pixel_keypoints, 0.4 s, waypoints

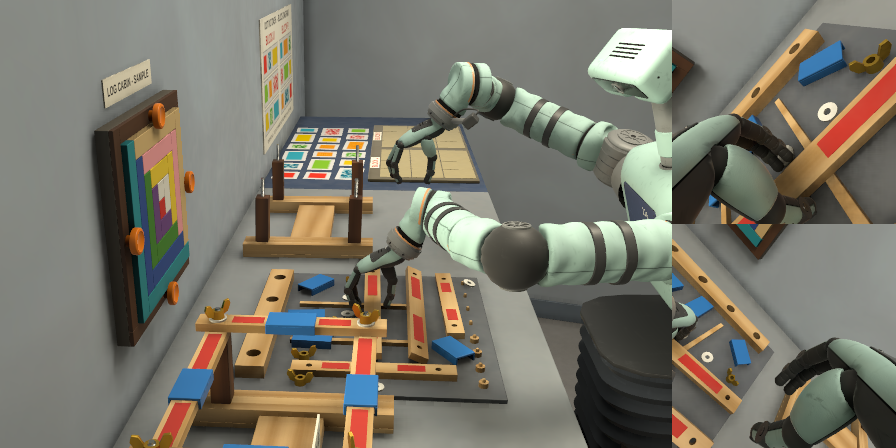R 145 -87 1456, 0 94 34, -100 -2 7, 40, tips 13 13 105, 17 65 105, 4 65 105. L 66 140 1384, 1 94 33, 100 1 -5, 38, tips 13 -14 104, 18 -65 105, 3 -64 105. Base. Camera 625, 0 -94 -33

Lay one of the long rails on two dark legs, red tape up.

R578335500590429501562428500t500500500i500500500m500499500 L536524501552618501518617501t499501500i500501500m500500500 B500500500
